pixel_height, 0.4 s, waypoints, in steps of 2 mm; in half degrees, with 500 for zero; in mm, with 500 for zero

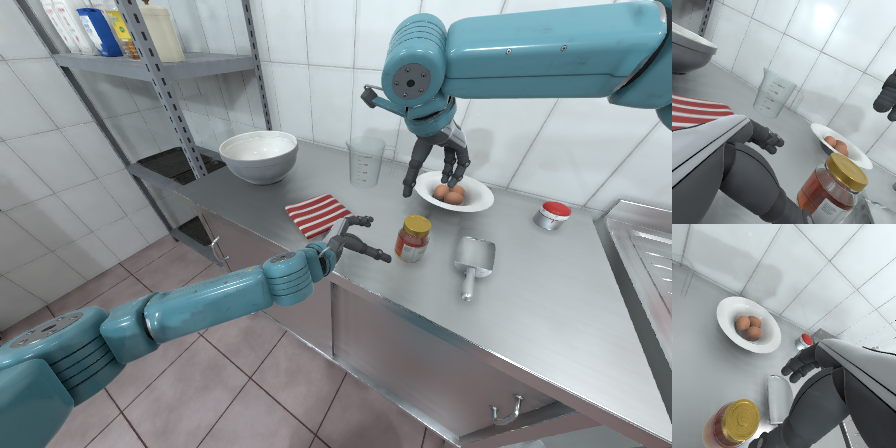R 177 224 372, 0 100 0, 90 0 43, 83, tips 15 -2 124, 21 95 125, 4 96 125. L 88 348 353, 92 34 19, 20 0 -98, 96, tips 15 12 123, 21 -106 124, 4 -106 125. Camera 1319, 0 66 75, 100 0 0

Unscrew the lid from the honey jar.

R424198530500527501484t500513501i500490501m500495500 L399240475t500499500i500503501m500502500
